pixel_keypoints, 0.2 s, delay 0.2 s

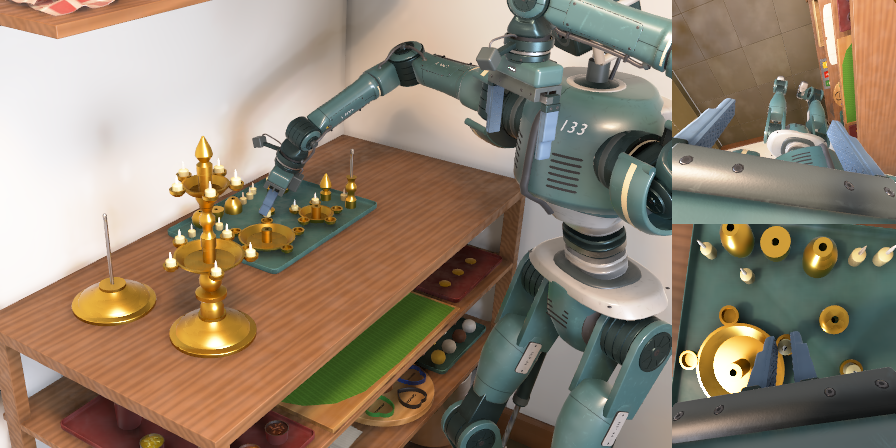R -162 -39 2000, -43 76 48, 20 -44 88, 17. L 269 -129 1279, -2 89 45, -44 -41 80, 110. Base. Camera 921, 2 -89 -45

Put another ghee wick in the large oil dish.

R449421503428487505431479502 B500500500
